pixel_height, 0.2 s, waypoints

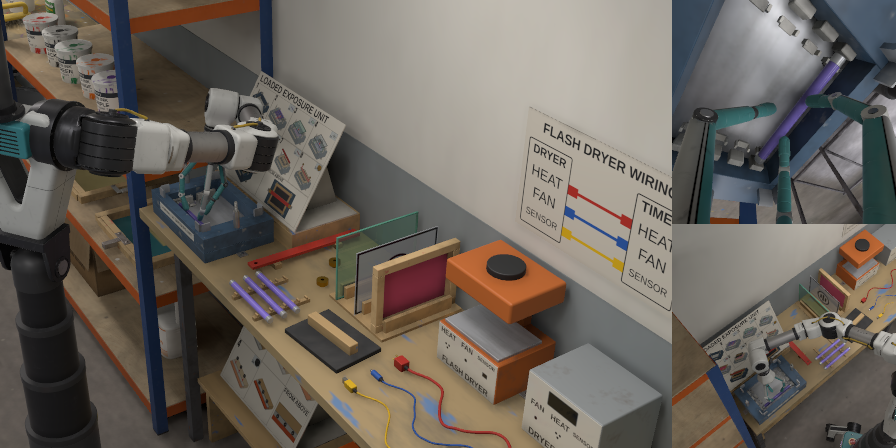R -339 1275 2246, -21 96 -17, -75 -28 -60, 48, tips 0 -18 200, 32 19 200, -32 19 200. Base. Camera 1331, 1 50 86, 100 -1 0

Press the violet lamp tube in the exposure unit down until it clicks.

R199197094501501498485t500495500i488493499m510494499 B500500500
